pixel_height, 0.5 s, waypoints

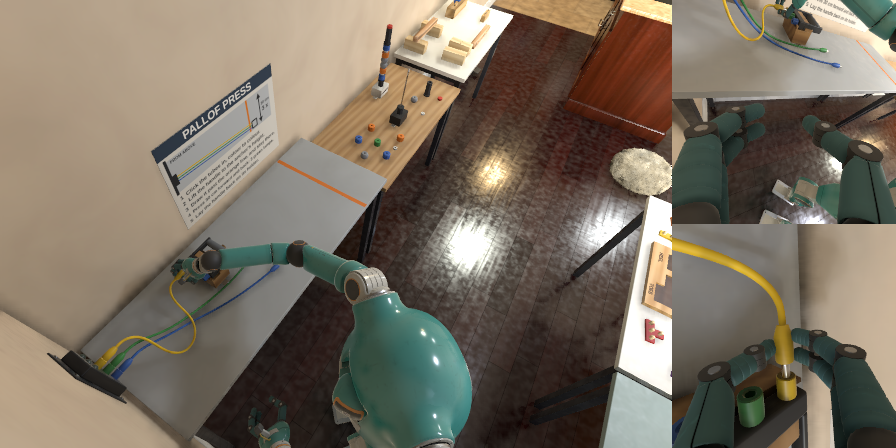R -533 1324 690, -68 72 14, -62 -67 40, 14, tips 0 -16 144, 12 15 146, -12 15 146. L -156 1242 216, -39 52 76, 75 -30 59, 40, tips 0 29 145, 12 -28 146, -12 -28 146. Base. Camera 1405, 4 81 58, 100 -4 0

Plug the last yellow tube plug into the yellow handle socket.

R182271081500500500486t500531482i500473486m500475487 L264407163500500500501t500500500i500500500m500500500
